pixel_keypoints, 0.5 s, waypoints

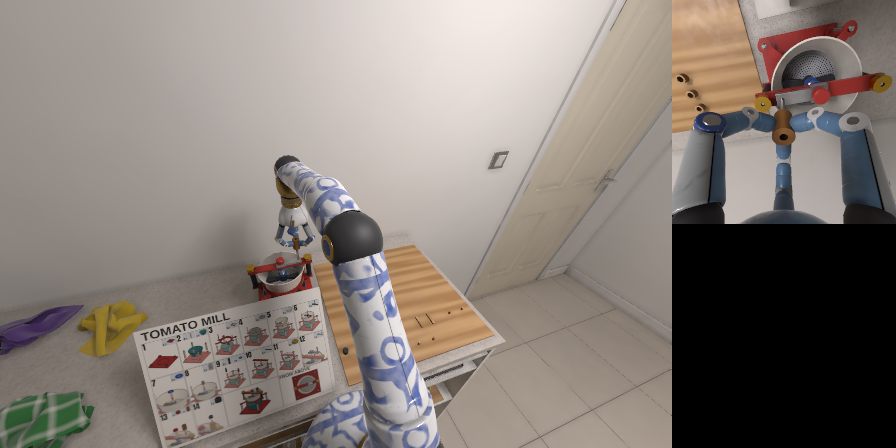R -131 64 732, -2 83 56, -92 -24 31, 18, tips 0 -18 131, 14 8 132, -15 8 131. Base. Camera 1621, 0 -82 -57

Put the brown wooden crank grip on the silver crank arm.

R457488512462535514456532508t500502499i495497496m506498497 B500500500
